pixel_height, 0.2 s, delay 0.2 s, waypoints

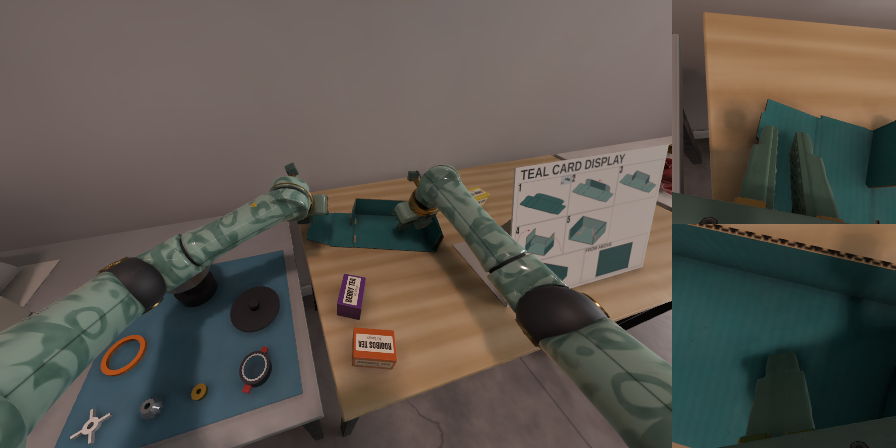R 195 458 479, -13 93 34, 93 -1 37, 0. L -63 411 502, 14 70 70, 99 -13 -7, 11. Base. Head 9 43. Camera 476, 0 68 73, 100 0 0

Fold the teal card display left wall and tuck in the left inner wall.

R400228008500500500500 L301215030500501503489 B500500500 E496497
